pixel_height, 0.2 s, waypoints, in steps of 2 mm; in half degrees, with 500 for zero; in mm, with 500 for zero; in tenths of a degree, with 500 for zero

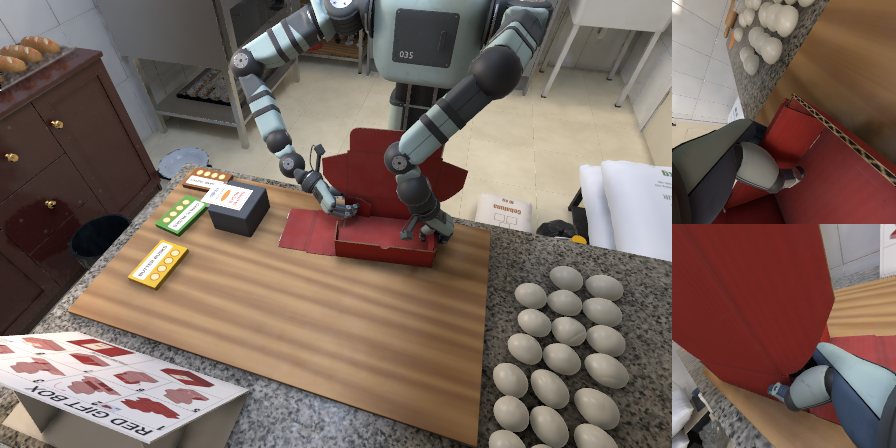R 36 706 701, 94 33 4, -1 16 -99, 2, tips 13 32 104, 17 46 103, 4 48 104, -10 47 102. L 218 731 596, -14 96 23, -98 -17 11, 18, tips 13 -23 104, 18 -54 106, 3 -54 106, -10 -57 102. Base. Camera 1514, -2 75 67, 100 2 0

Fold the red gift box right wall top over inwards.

R356204401502500500498t507539473i500481490m500490495r500495498 L430239391500500502498t500496500i500500500m500499499r500499500 B500500500
